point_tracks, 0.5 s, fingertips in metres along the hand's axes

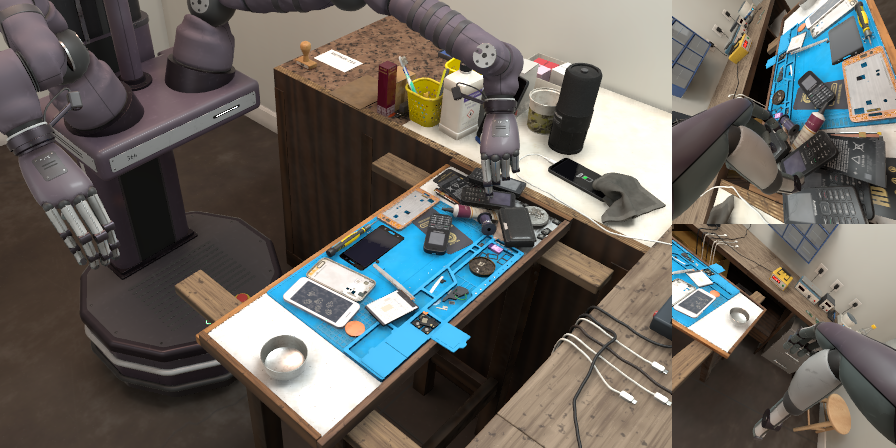R -382 14 1038, 0 76 65, 71 46 -53, 114, tips 15 -24 137, 21 109 141, 4 109 141, -13 110 136, -28 111 118. L 329 -88 1428, 15 74 65, 22 -67 71, 34, tips 15 -6 140, 15 -76 140, 7 -35 80, -9 -32 70, -22 -32 63. Camera 933, -1 -76 -65
0: (65.9, 168.8, 0.960)
1: (64.7, 212.6, 1.074)
2: (109.7, 253.0, 1.002)
3 thumb: (0.015, -0.024, 0.137)
4 index: (0.021, 0.109, 0.141)
5 middle: (0.004, 0.109, 0.141)
6 ring: (-0.013, 0.110, 0.136)
7 little: (-0.028, 0.111, 0.118)
10: (490.1, 134.4, 1.350)
11: (491.0, 173.6, 1.448)
12: (489.7, 189.6, 1.409)
13 thumb: (0.015, -0.006, 0.140)
14 index: (0.015, -0.076, 0.140)
15 middle: (0.007, -0.035, 0.080)
16 ring: (-0.009, -0.032, 0.070)
17 little: (-0.022, -0.032, 0.063)

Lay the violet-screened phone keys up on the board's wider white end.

10: (489.0, 148.7, 1.378)
11: (489.8, 186.4, 1.475)
12: (488.5, 202.3, 1.436)
13 thumb: (0.015, -0.006, 0.139)
15 middle: (0.007, -0.035, 0.081)
16 ring: (-0.009, -0.032, 0.069)
17 little: (-0.023, -0.032, 0.063)
